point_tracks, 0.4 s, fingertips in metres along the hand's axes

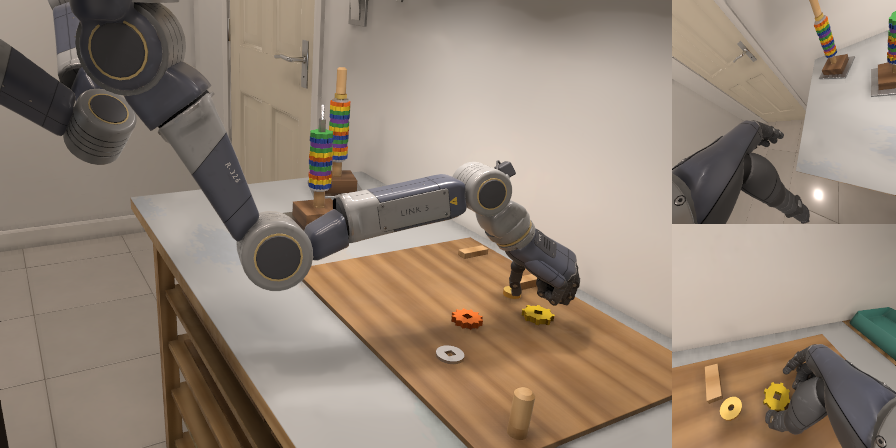R 327 111 979, 6 74 67, 95 15 -26, 39, tips 15 10 124, 15 84 125, 6 43 74, -10 41 66, -21 40 59. L -423 -244 1268, -5 93 37, -40 32 -86, 96, tips 15 12 123, 21 -106 124, 4 -106 125, -13 -107 122, -28 -104 102. Base. Camera 501, 5 -93 -37
0: (553.9, 238.1, 0.899)
1: (521.5, 289.2, 0.987)
2: (559.9, 296.0, 0.972)
3 thumb: (0.015, 0.010, 0.124)
4 index: (0.015, 0.084, 0.125)
5 middle: (0.006, 0.043, 0.074)
6 ring: (-0.010, 0.041, 0.066)
7 little: (-0.021, 0.040, 0.059)
10: (125.5, 44.5, 1.224)
11: (109.5, 109.2, 1.218)
12: (148.5, 100.7, 1.318)
13 thumb: (0.015, 0.012, 0.123)
14 index: (0.021, -0.106, 0.124)
15 middle: (0.004, -0.106, 0.125)
16 ring: (-0.013, -0.107, 0.122)
17 little: (-0.028, -0.104, 0.102)
base: (0.000, 0.000, 0.000)

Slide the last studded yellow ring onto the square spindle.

0: (555.6, 239.6, 0.898)
1: (523.2, 290.5, 0.986)
2: (561.7, 297.6, 0.970)
6 ring: (-0.010, 0.040, 0.065)
10: (125.3, 44.5, 1.224)
11: (109.4, 109.2, 1.218)
12: (148.4, 100.6, 1.318)
